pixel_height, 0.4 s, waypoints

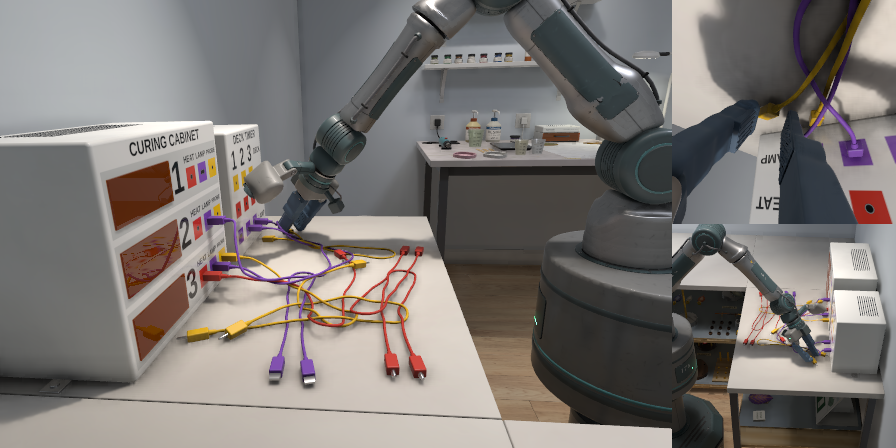R -122 285 913, -52 80 30, -66 -16 -73, 28. Base. Camera 314, -1 30 96, 100 3 0

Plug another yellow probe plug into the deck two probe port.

R284225029 B500500500
